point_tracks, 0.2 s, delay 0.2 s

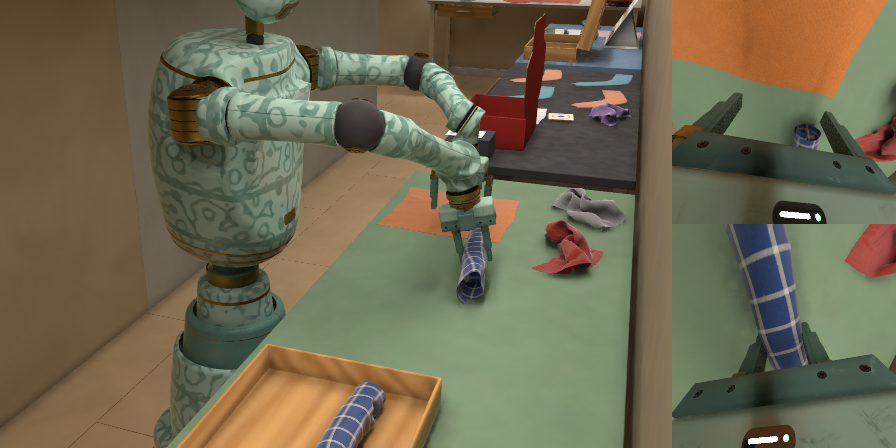R 294 68 1597, 24 92 32, 95 -15 -27, 44. L 288 -40 1770, 0 93 38, 93 14 -34, 110. Base. Camera 1512, 0 -93 -38
0: (464.3, 202.6, 1.559)
1: (459.7, 257.4, 1.606)
2: (490.1, 253.2, 1.589)
10: (461.9, 156.2, 1.724)
11: (486.5, 209.4, 1.747)
12: (431.5, 202.0, 1.792)
base: (0.000, 0.000, 0.000)

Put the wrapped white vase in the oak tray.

0: (468.9, 177.0, 1.534)
1: (463.3, 232.7, 1.582)
2: (489.4, 230.5, 1.567)
10: (461.7, 156.2, 1.724)
11: (486.4, 209.3, 1.747)
12: (431.4, 201.9, 1.792)
